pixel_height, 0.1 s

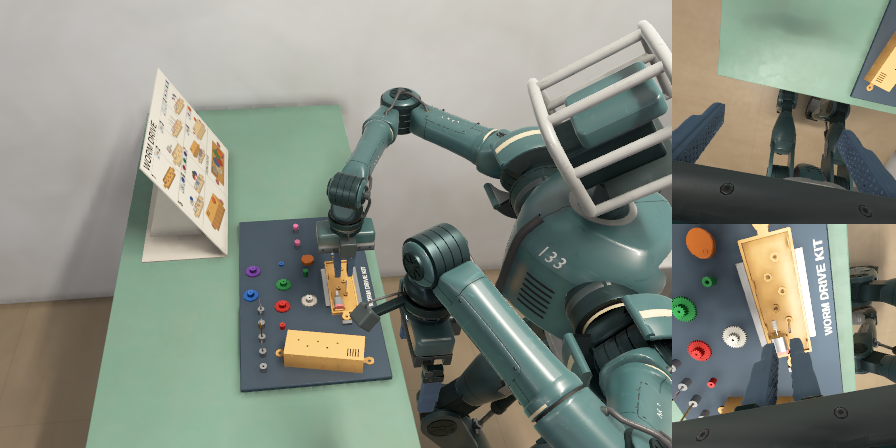R 37 950 936, 0 100 0, 99 0 13, 13. L 125 720 530, 0 100 0, -11 0 99, 110. Base. Camera 1047, 1 66 75, 100 -2 0

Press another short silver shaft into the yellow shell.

R329276102500500500504 L415365327 B500500500
